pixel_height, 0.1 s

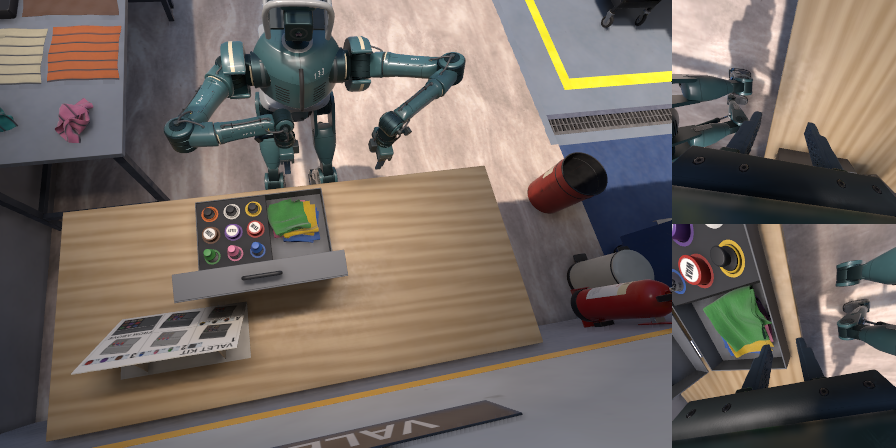R -66 1117 588, 4 97 -23, -16 24 96, 34. L 259 1092 625, -1 100 -2, 17 -2 -99, 60. Base. Camera 1287, 9 94 32, 99 -10 0

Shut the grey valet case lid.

R284171201490500498500 L375157195 B500500500
